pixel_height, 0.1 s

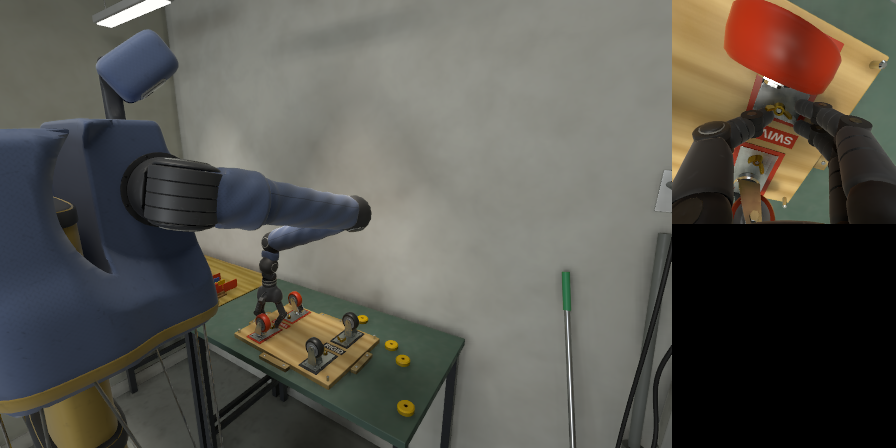R -285 776 1288, -2 100 1, -95 -3 32, 27, tips 0 -25 177, 15 23 178, -15 24 178. Base. Camera 826, 0 26 97, 100 1 0

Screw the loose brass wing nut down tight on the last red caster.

R271322047500505500491t500505500i500495500m500496500 B500500500
